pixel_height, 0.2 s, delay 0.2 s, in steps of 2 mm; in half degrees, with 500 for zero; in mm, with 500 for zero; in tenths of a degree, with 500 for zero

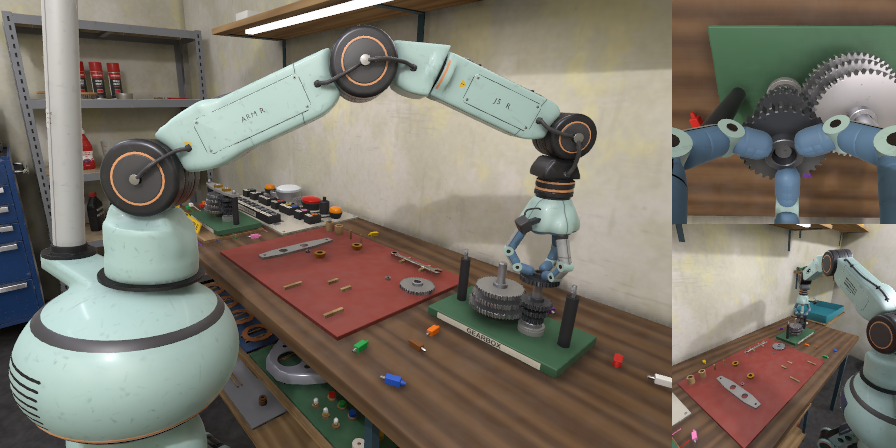R 373 311 675, 0 100 -1, -14 1 99, 21, tips 0 -18 132, 17 7 131, -15 12 131. Base. Camera 1246, 0 30 95, 100 -1 0

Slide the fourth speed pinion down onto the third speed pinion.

R536290453500500500485t500524479i471482467m531483467 B500500500
